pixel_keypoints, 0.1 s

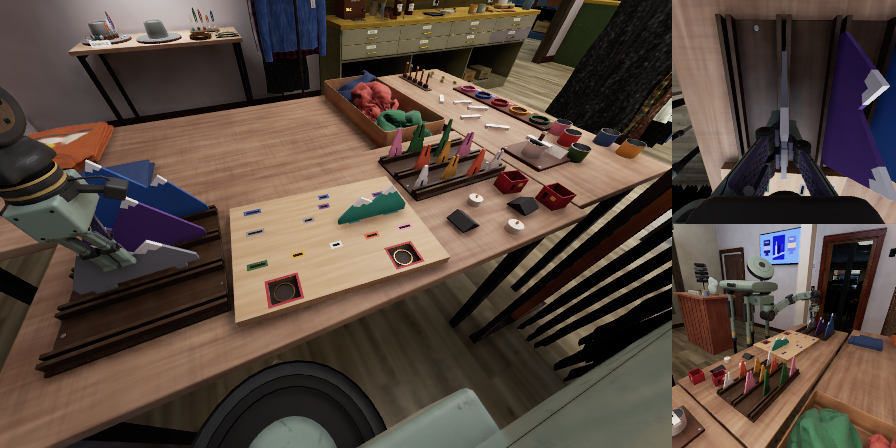R -377 56 418, 0 68 73, -39 -67 63, 5. Base. Camera 1308, 0 -68 -73

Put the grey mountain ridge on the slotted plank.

R252435503302526506304513499 B500500500
